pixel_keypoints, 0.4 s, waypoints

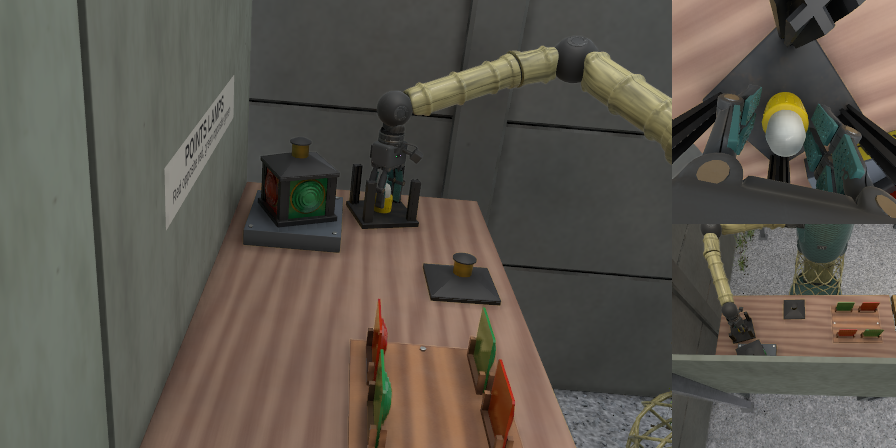R 124 -71 1788, -8 91 41, -66 26 -71, 60. Base. Camera 1572, 8 -91 -41

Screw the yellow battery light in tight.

R552391500546453494546462505 B501500500
